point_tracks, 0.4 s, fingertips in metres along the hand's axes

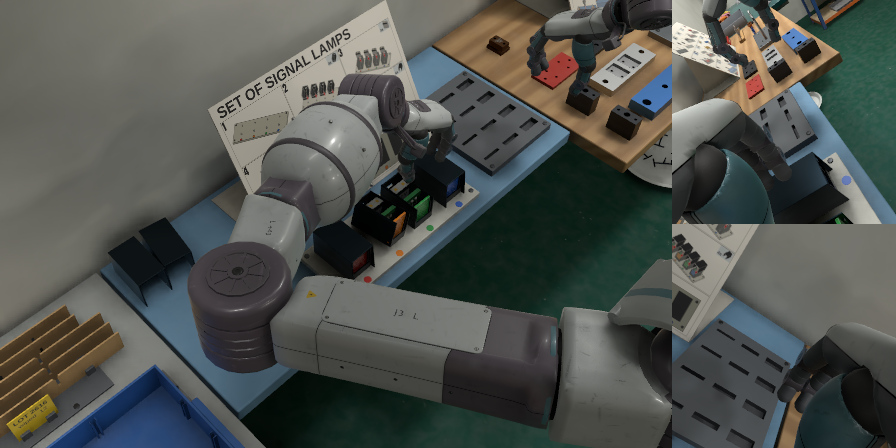R 417 -280 1518, 0 63 78, -70 -56 45, 62, tips 22 17 153, 30 99 154, 6 99 155. L 155 -110 1435, 2 59 81, -71 57 -40, 54, tips 21 -22 153, 30 -96 155, 6 -96 155. Base. Camera 1173, 0 -62 -78
0: (570.7, 22.6, 1.424)
1: (574.2, 85.2, 1.500)
2: (538.7, 64.5, 1.536)
3 thumb: (0.022, 0.017, 0.153)
4 index: (0.030, 0.099, 0.154)
5 middle: (0.006, 0.099, 0.155)
10: (427.0, 114.3, 1.338)
11: (408.1, 172.8, 1.420)
12: (435.9, 150.2, 1.450)
13 thumb: (0.021, -0.022, 0.153)
14 index: (0.030, -0.096, 0.155)
15 middle: (0.006, -0.096, 0.155)
base: (0.000, 0.000, 0.000)

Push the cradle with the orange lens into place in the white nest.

0: (570.4, 22.5, 1.424)
1: (573.9, 85.0, 1.499)
2: (538.5, 64.3, 1.536)
10: (388.5, 143.0, 1.311)
11: (370.4, 202.1, 1.390)
12: (400.0, 178.7, 1.422)
13 thumb: (0.021, -0.020, 0.153)
15 middle: (0.006, -0.096, 0.154)
